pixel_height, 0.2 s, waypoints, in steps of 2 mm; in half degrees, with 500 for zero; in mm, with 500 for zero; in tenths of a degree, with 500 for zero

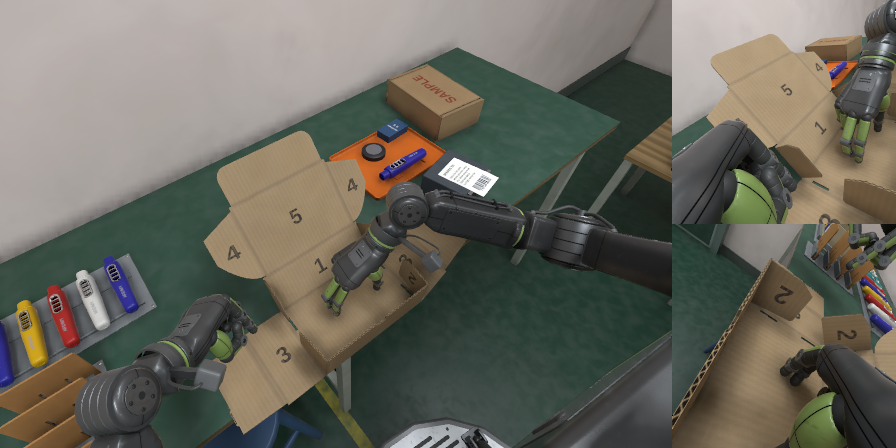R 19 678 377, -1 100 1, -87 0 -49, 81, tips 15 -1 125, 24 96 125, 6 92 124, -10 41 64, -21 39 58. L -156 576 262, 42 88 22, 4 23 -97, 0, tips 21 -44 80, 17 -48 125, 6 -44 75, -10 -40 66, -22 -39 60. Base. Camera 1445, -2 77 64, 100 3 0

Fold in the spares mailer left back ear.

R357297379500500498503t500499500i500499500m501504501r500500499l501500499 L242337430491483473500t500500500i500499500m501501500r500500500l500500500
